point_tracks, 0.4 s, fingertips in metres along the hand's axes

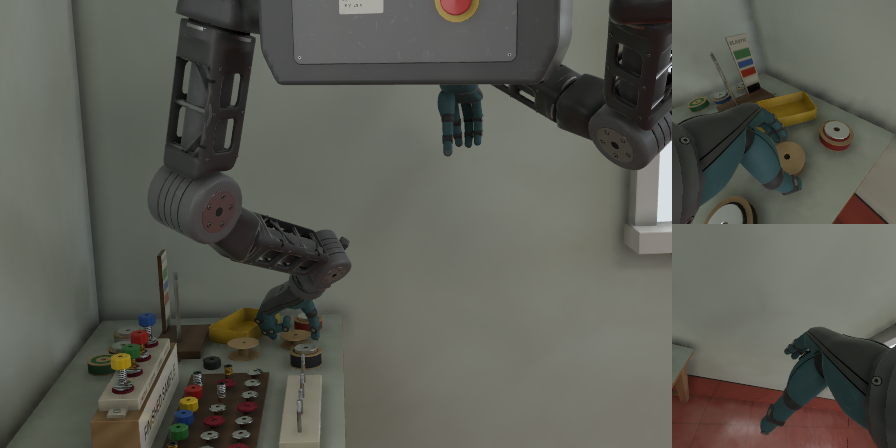R 207 -138 1640, 3 98 22, 33 -21 92, 96, tips 15 -12 123, 21 106 124, 4 106 125, -13 107 122. L -77 198 1737, 18 80 57, 93 5 -36, 65, tips 15 -7 124, 23 -87 125, 6 -87 125, -10 -40 66. Base. Camera 591, -3 -98 -21
0: (454.1, 73.9, 1.614)
1: (447.0, 148.3, 1.586)
2: (461.2, 139.2, 1.693)
3 thumb: (0.015, -0.012, 0.123)
4 index: (0.021, 0.106, 0.124)
5 middle: (0.004, 0.106, 0.125)
6 ring: (-0.013, 0.107, 0.122)
10: (279.3, 280.9, 1.668)
11: (314.4, 332.8, 1.722)
12: (272.0, 328.8, 1.752)
13 thumb: (0.015, -0.007, 0.124)
14 index: (0.023, -0.087, 0.125)
15 middle: (0.006, -0.087, 0.125)
16 ring: (-0.010, -0.040, 0.066)
base: (0.000, 0.000, 0.000)

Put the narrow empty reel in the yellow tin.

0: (454.1, 73.9, 1.614)
1: (446.9, 148.2, 1.587)
2: (461.1, 139.2, 1.693)
10: (279.5, 285.2, 1.670)
11: (314.1, 336.9, 1.724)
12: (272.7, 332.9, 1.753)
13 thumb: (0.015, -0.009, 0.124)
14 index: (0.023, -0.084, 0.125)
15 middle: (0.006, -0.084, 0.125)
